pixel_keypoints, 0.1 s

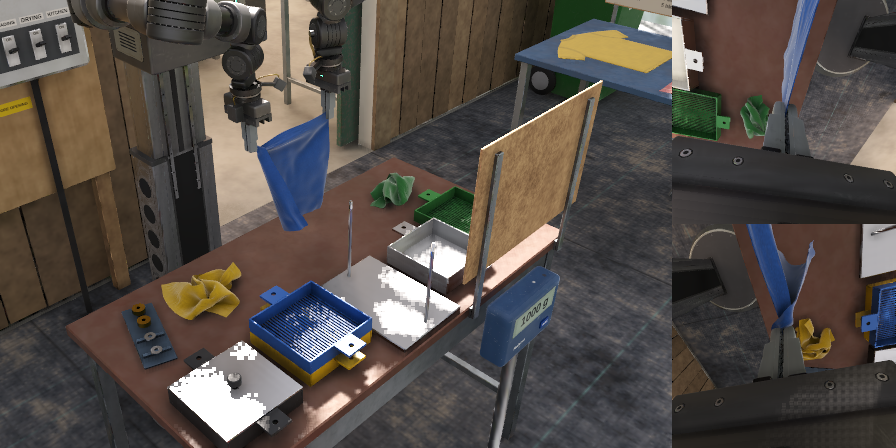R -196 -180 1623, 1 83 56, 72 39 -58, 2. L -20 -279 1774, -1 84 54, -72 -38 58, 2. Base. Camera 1049, 1 -83 -55

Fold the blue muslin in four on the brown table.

R409311499411382497416386500 L492265501490333500494335503 B500500500
